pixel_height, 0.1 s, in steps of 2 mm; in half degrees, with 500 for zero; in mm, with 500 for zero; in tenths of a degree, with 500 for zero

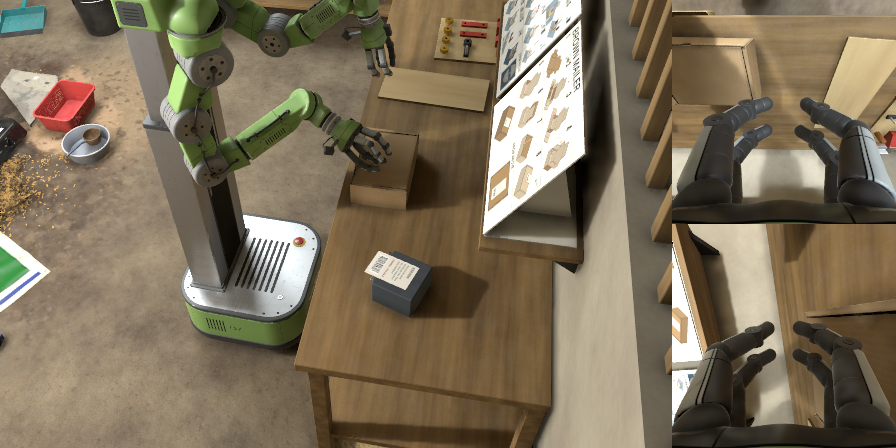R 71 1331 1361, 79 38 -48, -33 93 18, 20, tips 18 -18 147, 18 18 147, -18 18 146, -18 -18 147. L 92 1248 1648, 26 96 -7, 23 1 97, 29, tips 19 25 147, 18 -20 146, -18 -22 146, -18 21 146. Base. Camera 2286, -3 76 65, 100 4 0

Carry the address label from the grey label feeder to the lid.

R379160478501500499501t500500500i500500501m500501501r500500500 L383067520500500500492t500495500i500504500m500505500r500496500 B496465501
